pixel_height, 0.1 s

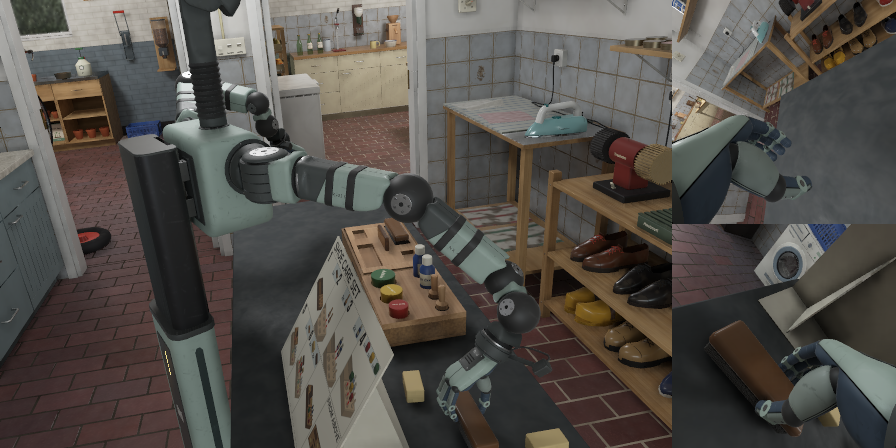R 175 695 756, -1 100 0, -97 -1 -22, 37, tips 13 12 104, 17 62 105, 3 61 105, -11 60 103. L -163 525 1696, 0 100 0, -67 0 -74, 41, tips 13 -13 105, 17 -66 105, 3 -66 106, -10 -66 102. Base. Camera 728, -3 39 92, 100 8 0

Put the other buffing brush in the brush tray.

R465410034500500500485t500523496i500487497m500493499r500496499 L298172204500500500501t500501500i500500500m500500500r500501500 B500500500
